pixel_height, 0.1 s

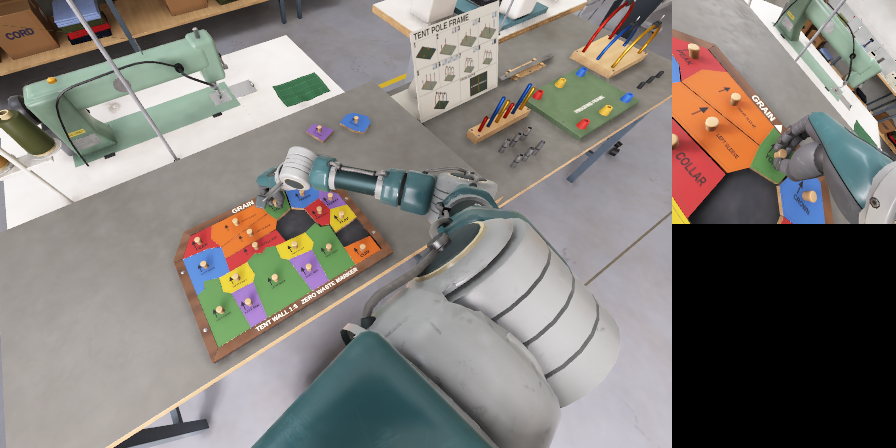R -166 667 464, 0 100 -1, -78 1 63, 4, tips 14 36 125, 24 56 126, 6 54 125, -10 43 56, -22 42 51. Base. Head -44 59. Camera 697, 0 86 51, 100 0 0

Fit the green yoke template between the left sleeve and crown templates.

R275201029500500500502t500499500i500501500m500501500r500499500l500500500 B500500500
